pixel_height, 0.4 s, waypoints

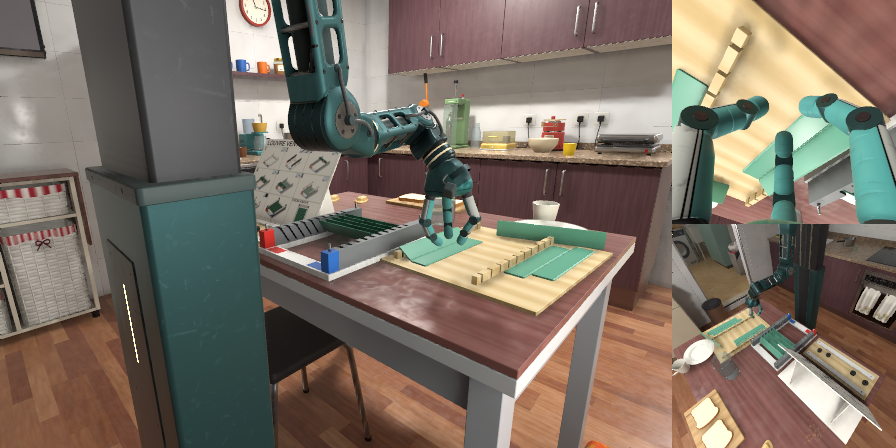R 231 236 752, 10 99 4, -73 5 68, 33, tips 0 -25 153, 21 12 153, -22 13 152. Base. Camera 322, -1 26 97, 100 2 0

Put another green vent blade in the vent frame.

R482253062496513511500t500500500i500501500m500500500 B500500500
